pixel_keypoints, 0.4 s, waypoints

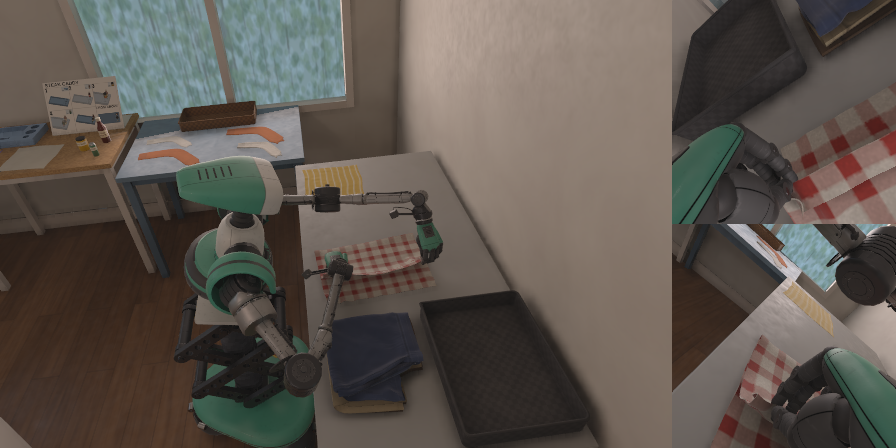R -14 173 1567, 2 60 80, -16 -79 59, 0, tips 17 47 121, 21 60 126, 4 54 124, -13 52 122, -28 54 110. L 310 123 1599, 4 71 70, -29 -66 69, 0, tips 15 -52 119, 22 -59 126, 5 -51 123, -13 -50 122, -28 -52 110. Base. Camera 1173, -6 -78 -62

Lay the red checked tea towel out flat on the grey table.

R496560502498588504497581503t501518491i499482493m500497499r500500500l500500500 L590527503586558503588564504t503486492i498518493m500503499r500499500l500499500 B500500500
